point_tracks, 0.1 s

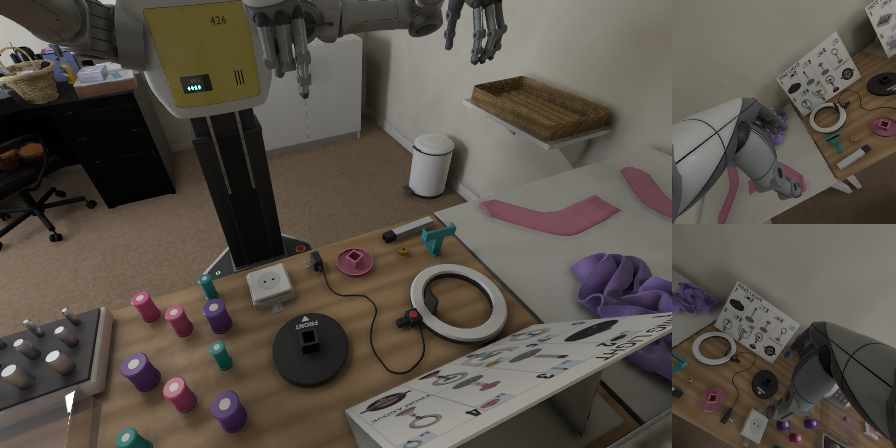R -64 -217 490, 10 71 69, 42 60 -68, 54, tips 11 2 134, 16 96 136, 7 47 80, -11 44 71. L 261 -361 687, 3 75 67, -38 -61 70, 86, tips 10 0 134, 25 -102 135, 6 -103 135, -11 -103 131. Base. Camera 1405, -3 -75 -66
0: (273.0, -24.1, 0.407)
1: (283.7, 68.7, 0.515)
2: (300.1, 83.9, 0.465)
3: (0.011, 0.002, 0.134)
4: (0.016, 0.096, 0.136)
5: (0.007, 0.047, 0.080)
6: (-0.011, 0.044, 0.071)
10: (476.0, -23.5, 0.607)
11: (445.6, 42.5, 0.724)
12: (478.7, 55.0, 0.650)
13: (0.010, 0.000, 0.134)
14: (0.025, -0.102, 0.135)
15: (0.006, -0.103, 0.135)
16: (-0.011, -0.103, 0.131)
base: (0.000, 0.000, 0.000)

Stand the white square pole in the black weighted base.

0: (269.0, 23.4, 0.442)
1: (285.6, 99.0, 0.551)
2: (300.8, 113.5, 0.510)
3: (0.013, 0.011, 0.134)
4: (0.016, 0.090, 0.136)
5: (0.007, 0.047, 0.081)
10: (465.1, 6.6, 0.627)
11: (439.6, 67.4, 0.738)
12: (465.8, 79.5, 0.676)
13: (0.012, -0.010, 0.134)
14: (0.025, -0.092, 0.135)
15: (0.006, -0.092, 0.135)
16: (-0.011, -0.092, 0.131)
